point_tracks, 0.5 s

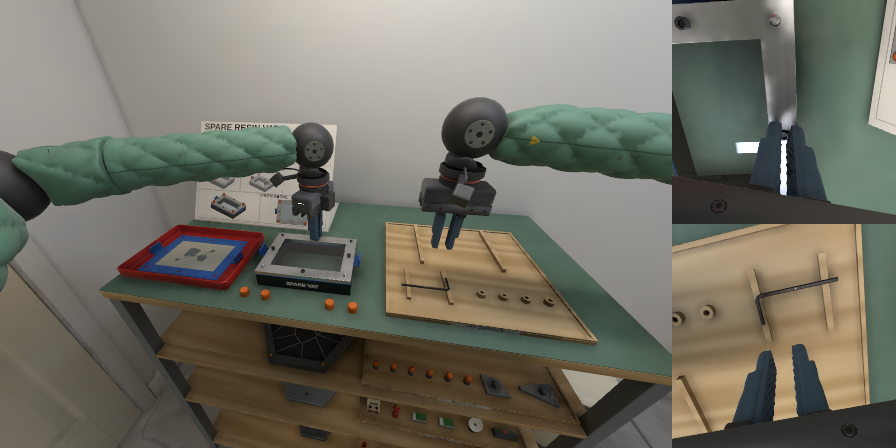R 209 34 480, 0 86 51, -99 -8 13, 16. L -49 24 593, 0 86 51, 42 -47 78, 7. Base. Camera 379, 0 -86 -51
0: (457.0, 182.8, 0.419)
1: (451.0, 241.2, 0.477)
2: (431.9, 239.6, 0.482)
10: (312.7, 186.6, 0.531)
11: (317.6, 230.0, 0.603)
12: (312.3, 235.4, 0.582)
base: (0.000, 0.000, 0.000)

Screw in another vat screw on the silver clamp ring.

0: (457.1, 182.7, 0.418)
1: (451.1, 241.2, 0.477)
2: (432.0, 239.6, 0.482)
10: (312.6, 186.9, 0.530)
11: (319.1, 232.9, 0.593)
12: (310.9, 233.2, 0.592)
